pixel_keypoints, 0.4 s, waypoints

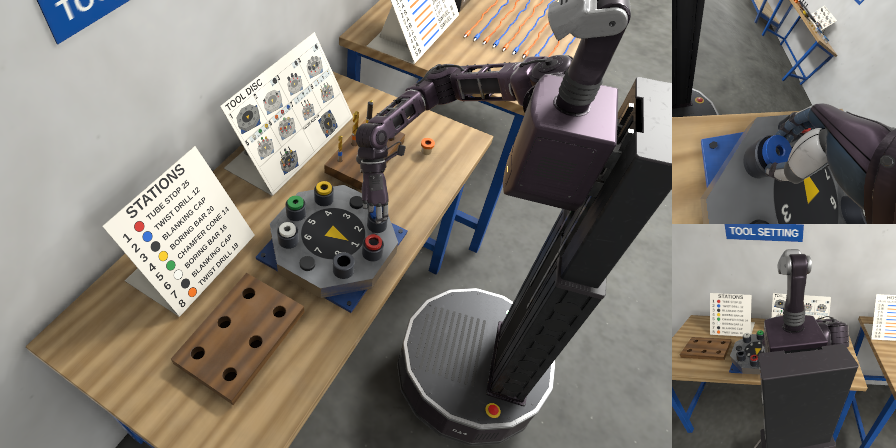R 110 -31 1416, -1 61 79, 11 79 -61, 34, tips 12 14 105, 21 60 105, 6 61 106, -9 36 47, -18 35 43. Base. Camera 1997, 1 -61 -79

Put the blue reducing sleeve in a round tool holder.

R545438506541476502543493509t503528492i497487497m499485495r500500500l500500500 B500500500
